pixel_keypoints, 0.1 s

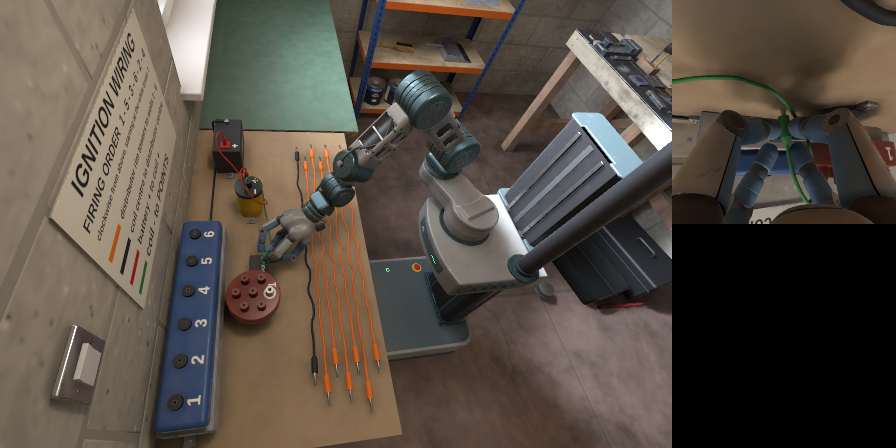R -185 79 926, -72 64 25, 6 41 -91, 19, tips 0 -17 157, 19 0 157, 0 21 157, -23 0 156. Base. Camera 1715, 14 -54 -83

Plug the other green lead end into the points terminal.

R460501498431538493429546501t500503498i493500498m500500500r500500499
